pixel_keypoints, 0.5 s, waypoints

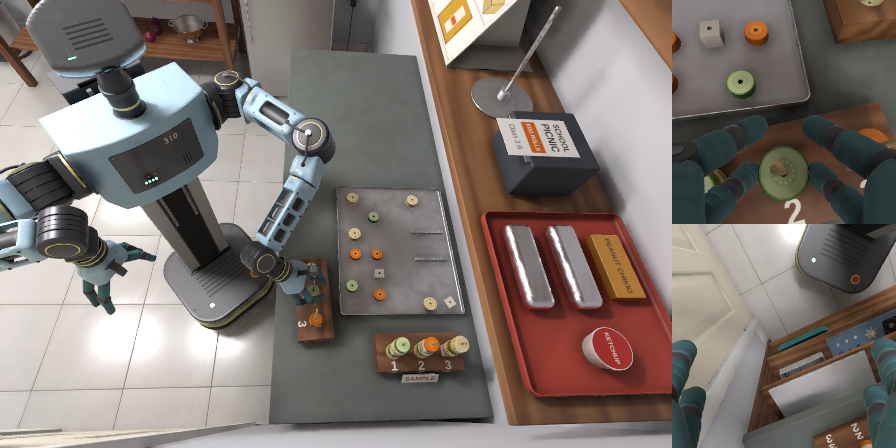R -461 119 755, -8 48 87, 41 -78 47, 112, tips 19 -66 131, 19 66 131, -19 66 131, -19 -66 131. L -52 181 954, 57 46 68, -12 86 -49, 22, tips 19 19 130, 19 -19 130, -19 -24 131, -19 24 131. Base. Camera 1027, 8 -48 -87

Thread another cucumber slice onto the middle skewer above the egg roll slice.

R261548500267620500309543500i500500500m500500500r500500500 L451573500478612495481581505t500512501i500488501m500493500r500507500 B500500500
